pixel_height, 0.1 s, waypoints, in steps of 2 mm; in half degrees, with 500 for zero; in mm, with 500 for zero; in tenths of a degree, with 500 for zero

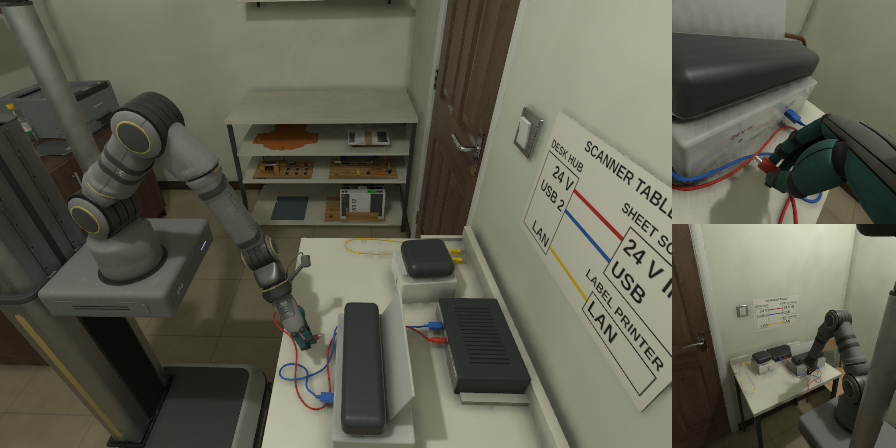R -74 657 479, 34 94 9, 20 2 -98, 6, tips 12 31 105, 20 49 106, 5 50 105. Base. Camera 1494, -1 59 81, 100 2 0

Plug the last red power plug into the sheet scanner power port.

R310345414502506499494t503523490i498487495m500491495 B499500500
